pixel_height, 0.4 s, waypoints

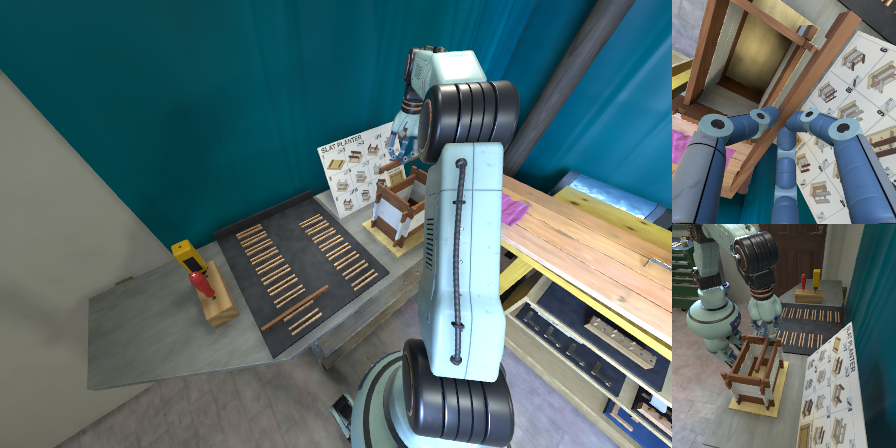R 210 391 655, -1 100 -1, -59 0 81, 3, tips 0 -13 146, 5 6 143, -5 6 143. Base. Head -36 47. Camera 691, 0 73 68, 100 0 0

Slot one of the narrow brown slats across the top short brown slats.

R395178215500500496514t500524485i477484480m523484480 B500500500
